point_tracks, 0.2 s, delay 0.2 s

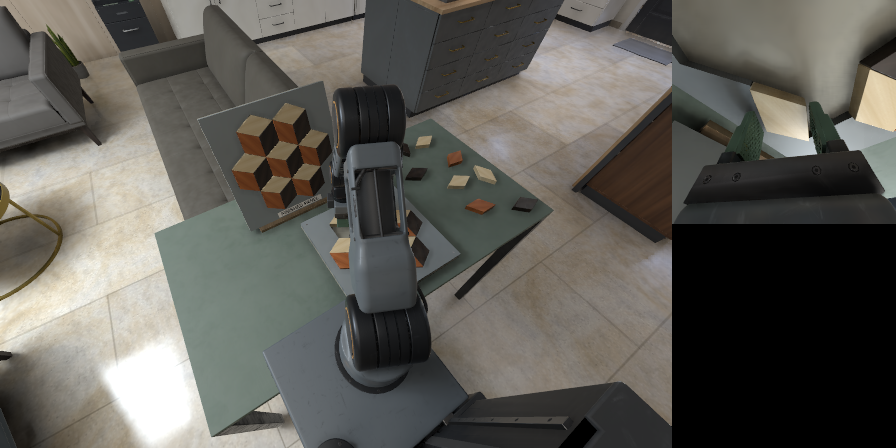R 22 -28 900, 1 58 82, 2 82 -58, 58. Base. Camera 1600, 0 -57 -82
0: (342.3, 189.3, 0.802)
1: (341.3, 204.9, 0.922)
2: (342.2, 224.2, 0.878)
base: (0.000, 0.000, 0.000)

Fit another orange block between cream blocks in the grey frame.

0: (334.4, 186.4, 0.752)
1: (336.1, 202.1, 0.875)
2: (333.0, 225.0, 0.825)
